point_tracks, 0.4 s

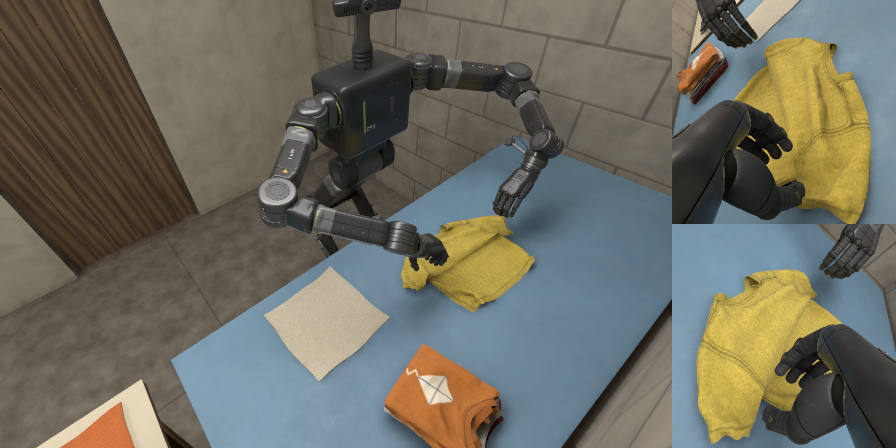R 247 109 1036, 13 70 71, 78 -51 36, 34, tips 15 22 124, 21 71 125, 4 71 125, -12 71 121, -28 74 109. L 537 -53 1167, 5 74 67, 80 -43 42, 34, tips 15 -23 124, 21 -71 125, 4 -71 125, -12 -71 122, -27 -73 109. Base. Camera 1712, -9 -72 -69
0: (423.8, 232.7, 0.951)
1: (415.3, 266.6, 1.026)
2: (428.5, 256.3, 1.046)
3: (0.015, 0.022, 0.124)
4: (0.021, 0.071, 0.125)
5: (0.004, 0.071, 0.125)
6: (-0.012, 0.071, 0.121)
7: (-0.028, 0.074, 0.109)
10: (513.0, 175.5, 1.087)
11: (507.6, 203.1, 1.178)
12: (497.6, 210.1, 1.155)
13: (0.015, -0.023, 0.124)
14: (0.021, -0.071, 0.125)
15: (0.004, -0.071, 0.125)
16: (-0.012, -0.071, 0.122)
17: (-0.027, -0.073, 0.109)
base: (0.000, 0.000, 0.000)

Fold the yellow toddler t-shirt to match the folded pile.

0: (422.6, 231.3, 0.953)
1: (414.3, 265.3, 1.028)
2: (427.5, 255.0, 1.047)
4: (0.021, 0.072, 0.125)
10: (511.9, 174.3, 1.088)
11: (506.8, 202.1, 1.179)
12: (496.7, 209.0, 1.156)
13: (0.015, -0.022, 0.124)
16: (-0.012, -0.071, 0.121)
17: (-0.027, -0.074, 0.109)
base: (0.016, -0.001, 0.000)
